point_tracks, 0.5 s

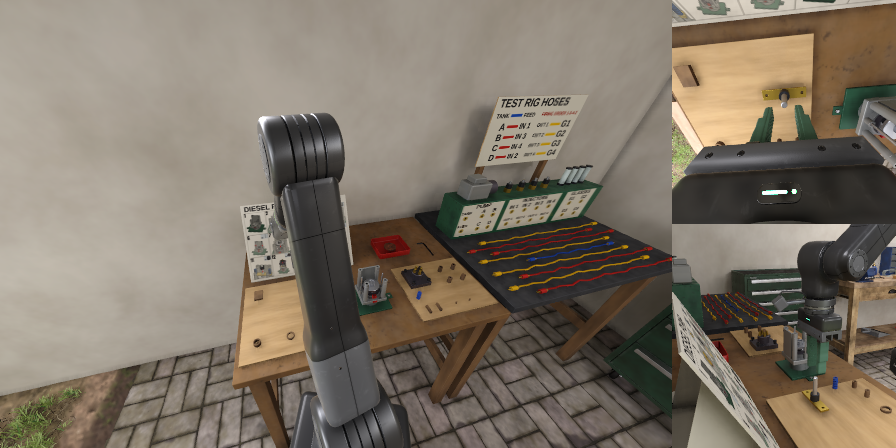R -87 181 798, 0 84 55, 97 -13 21, 30. Base. Camera 700, 0 -84 -55
0: (307.3, 248.8, 0.732)
1: (302.3, 277.4, 0.793)
2: (316.9, 274.7, 0.803)
base: (0.000, 0.000, 0.000)

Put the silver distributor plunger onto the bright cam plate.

0: (308.4, 258.3, 0.753)
1: (303.4, 285.5, 0.813)
2: (317.6, 282.8, 0.823)
